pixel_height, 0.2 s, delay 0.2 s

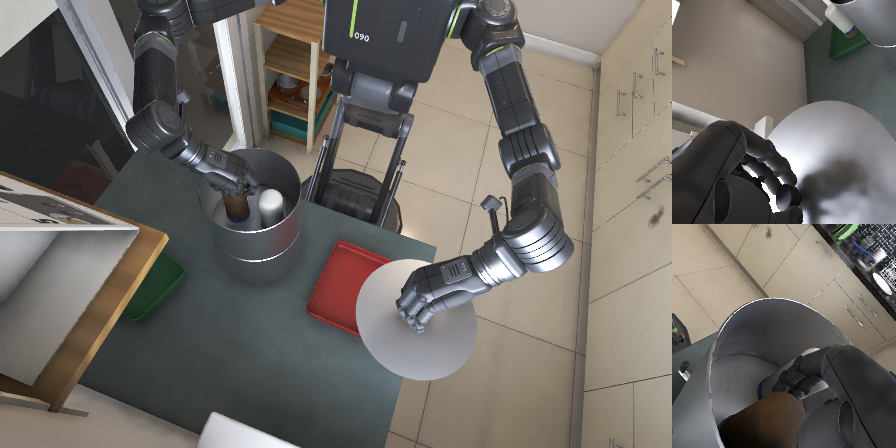R -155 763 498, 0 100 0, 100 0 -3, 46, tips 16 15 125, 25 76 126, 6 76 126, -10 43 56, -22 42 51. L 203 666 209, -7 95 -29, 100 9 4, 16, tips 13 -32 124, 21 -63 125, 4 -64 125, -12 -59 122, -28 -61 109. Base. Camera 1028, 8 87 48, 100 -9 0

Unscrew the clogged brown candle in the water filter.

R232187265500526500507t500496500i500505500m500504500r500500500l501499501 L420308363500500500485t502485496i499509498m500505498r500500500l500500500 B500500500
